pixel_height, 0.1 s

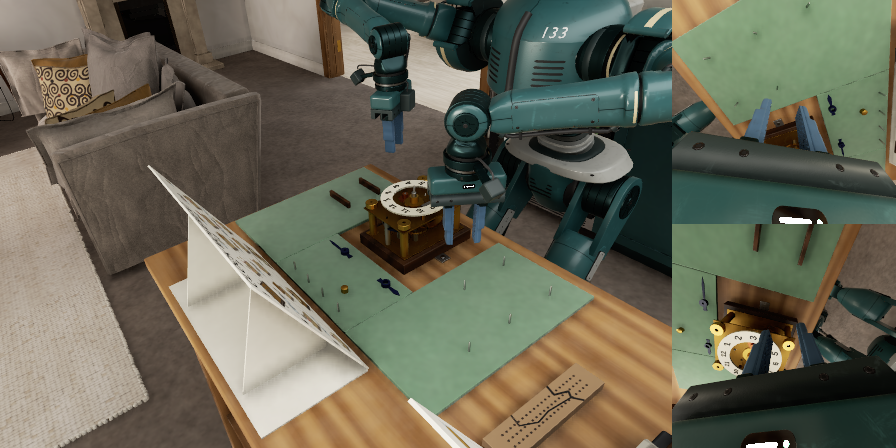R 79 452 956, 2 100 -2, 46 1 89, 33. L 161 486 654, 0 100 0, -100 0 3, 34. Base. Camera 621, -6 56 83, 99 10 0

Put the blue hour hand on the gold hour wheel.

R376130180501487500500 L432240117500489500500 B500500500
